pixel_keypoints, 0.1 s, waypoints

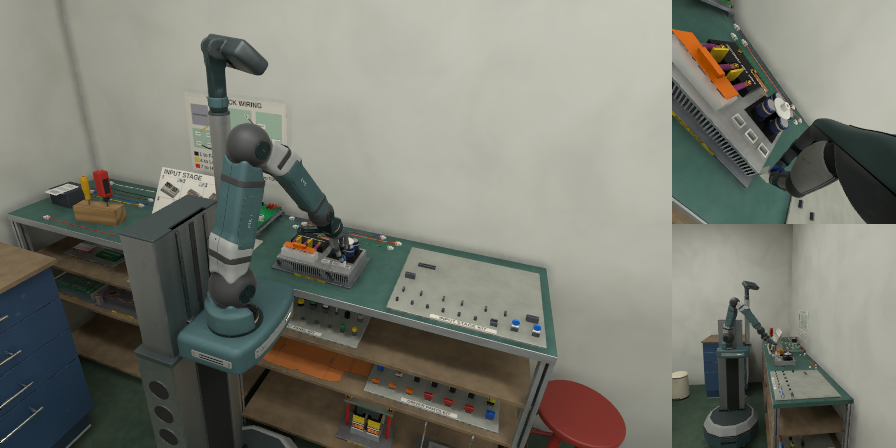R 22 110 1413, 17 91 38, 39 -41 82, 0, tips 16 38 124, 17 54 125, 7 44 63. Base. Camera 867, 4 -89 -45

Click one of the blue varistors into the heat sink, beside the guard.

R500499499504551497507545503t501508497i501492498m500500500 B477500500
